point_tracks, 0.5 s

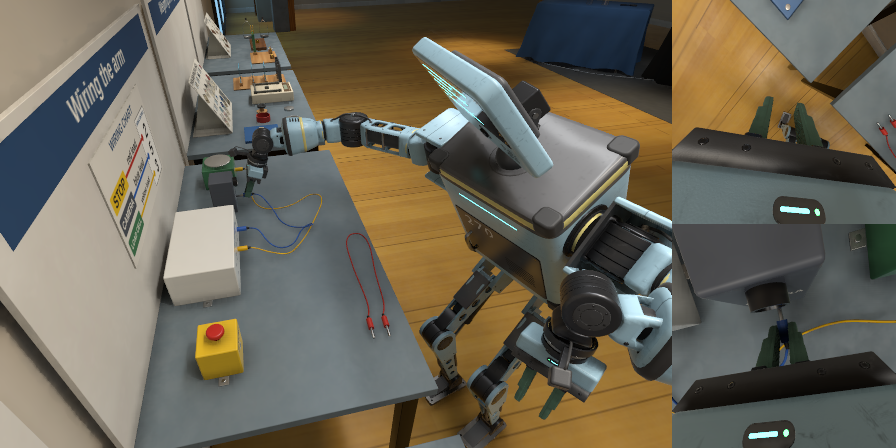R -319 -115 1419, -35 79 51, -20 -59 78, 13. L 323 289 641, -13 87 47, -67 -43 60, 31. Base. Camera 818, -2 -80 -61
0: (255.1, 162.5, 1.359)
1: (247.0, 193.7, 1.406)
2: (246.8, 188.9, 1.432)
10: (562.2, 347.4, 0.584)
11: (517.8, 389.7, 0.656)
12: (548.1, 411.4, 0.625)
base: (0.000, 0.000, 0.000)

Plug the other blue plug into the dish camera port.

0: (249.3, 163.4, 1.355)
1: (241.0, 193.6, 1.407)
2: (241.0, 190.7, 1.423)
10: (562.2, 347.5, 0.583)
11: (517.8, 389.7, 0.656)
12: (548.0, 411.4, 0.625)
